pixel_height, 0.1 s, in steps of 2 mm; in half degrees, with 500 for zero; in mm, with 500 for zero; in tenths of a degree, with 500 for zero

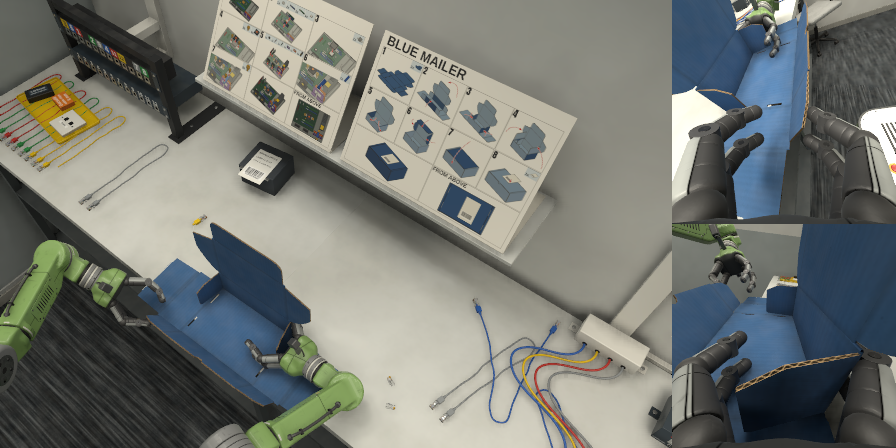R -172 1284 621, -75 17 64, 63 -12 76, 82, tips 18 -49 147, 18 49 147, -18 49 146, -18 -49 147. L -451 1268 672, 82 51 -26, -48 36 -80, 48, tips 18 32 146, 18 -32 146, -18 -32 147, -18 32 147. Base. Camera 2168, 0 81 59, 100 0 0

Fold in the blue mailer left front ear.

R265333437502500497485t500500500i500493500m500500500r500510500 L161301455499502501501t500501500i500500500m500500500r500500500 B500500500
